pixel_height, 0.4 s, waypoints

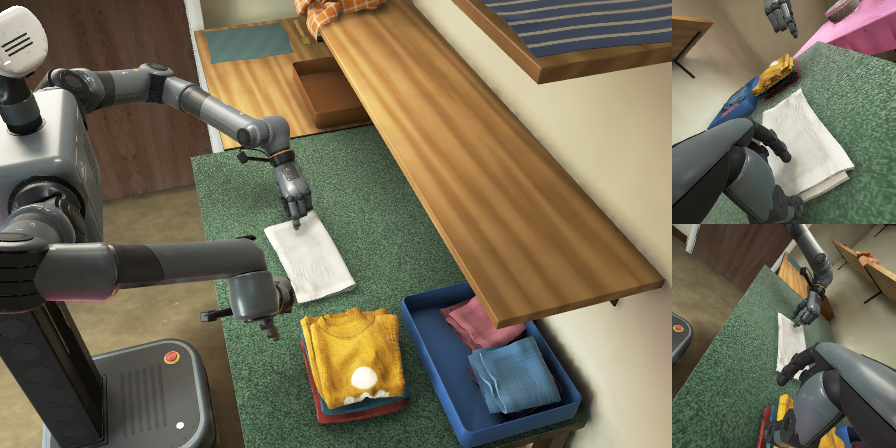R -132 940 742, 13 99 1, 2 -1 100, 28, tips 17 16 124, 26 77 125, 6 44 75, -13 41 66. L -122 1038 1143, 7 99 -12, -49 14 86, 27, tips 17 -17 123, 26 -76 124, 6 -44 75, -13 -40 67. Base. Camera 1070, -1 68 73, 100 2 0

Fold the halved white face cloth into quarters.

R275320130500500500501t500500500i500500500m500500500r500500500 L294220019500500500500t500500500i500500500m500500500r500500499 B500500500
